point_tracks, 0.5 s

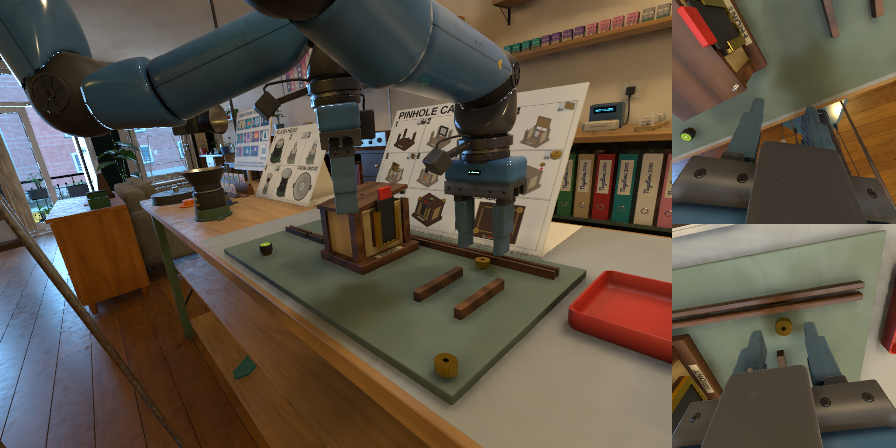R 217 26 484, 11 95 28, 62 15 -77, 43. L 13 -33 451, 11 95 28, 3 28 -96, 43. Base. Camera 240, -11 -95 -28
0: (482.8, 159.2, 0.450)
1: (462.1, 237.0, 0.508)
2: (503.7, 245.2, 0.460)
10: (335.3, 107.5, 0.417)
11: (346.0, 204.3, 0.421)
12: (343.5, 194.6, 0.481)
base: (0.000, 0.000, 0.000)

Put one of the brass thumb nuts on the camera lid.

0: (482.8, 159.2, 0.450)
1: (465.3, 237.6, 0.504)
2: (499.6, 244.4, 0.464)
10: (335.8, 107.2, 0.417)
11: (346.8, 204.0, 0.420)
12: (344.0, 194.5, 0.480)
